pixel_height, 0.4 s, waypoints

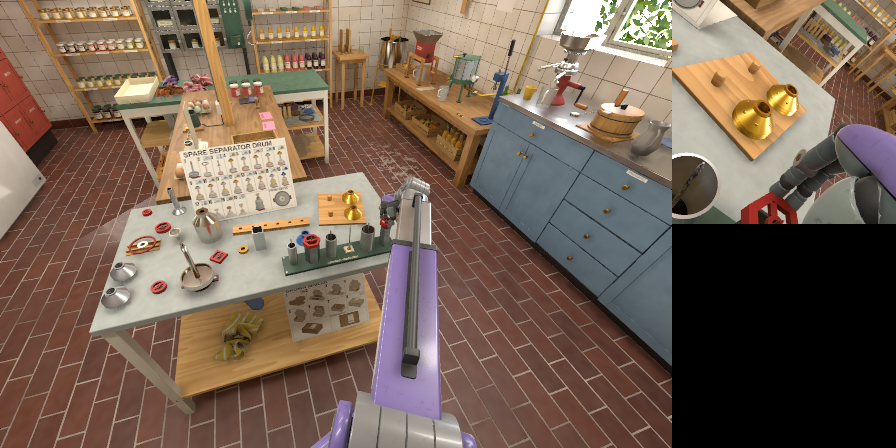R 182 704 805, -2 100 -1, -27 0 96, 37, tips 14 19 122, 23 71 123, 6 71 123, -8 29 64, -17 31 57. Base. Camera 833, 0 67 74, 100 0 0

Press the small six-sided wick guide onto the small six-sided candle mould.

R385224106500500500485t503532489i499483496m499485494r500500499l501500501 B500500500
